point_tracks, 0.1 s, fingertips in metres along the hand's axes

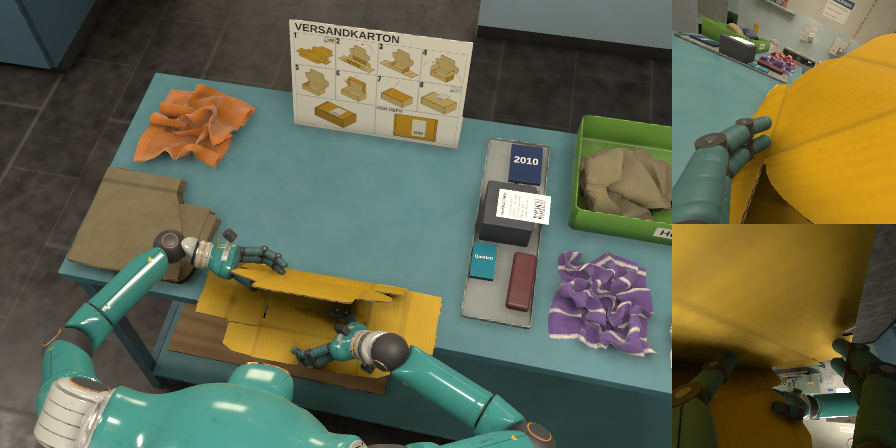R -39 233 1597, -60 -3 80, -61 66 -43, 105, tips 0 -61 146, 12 60 147, -12 60 147. L -126 108 1613, 96 26 7, -11 62 -77, 27, tips 0 22 146, 12 -21 147, -12 -22 147. Base. Camera 2287, -5 -54 -84
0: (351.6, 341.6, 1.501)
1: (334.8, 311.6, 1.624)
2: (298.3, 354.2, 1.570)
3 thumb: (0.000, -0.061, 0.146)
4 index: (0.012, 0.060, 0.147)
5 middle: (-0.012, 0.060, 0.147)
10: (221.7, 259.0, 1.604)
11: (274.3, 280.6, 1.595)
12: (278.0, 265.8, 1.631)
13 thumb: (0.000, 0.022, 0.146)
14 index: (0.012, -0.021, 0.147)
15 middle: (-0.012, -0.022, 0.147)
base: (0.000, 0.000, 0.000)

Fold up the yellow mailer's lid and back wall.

0: (353.0, 342.1, 1.512)
1: (334.9, 316.1, 1.635)
2: (300.9, 354.4, 1.581)
3 thumb: (0.000, -0.055, 0.146)
4 index: (0.012, 0.051, 0.147)
5 middle: (-0.012, 0.052, 0.147)
10: (221.9, 259.8, 1.606)
11: (274.1, 282.6, 1.594)
12: (278.3, 266.1, 1.636)
13 thumb: (0.000, 0.029, 0.146)
14 index: (0.012, -0.029, 0.147)
15 middle: (-0.012, -0.024, 0.146)
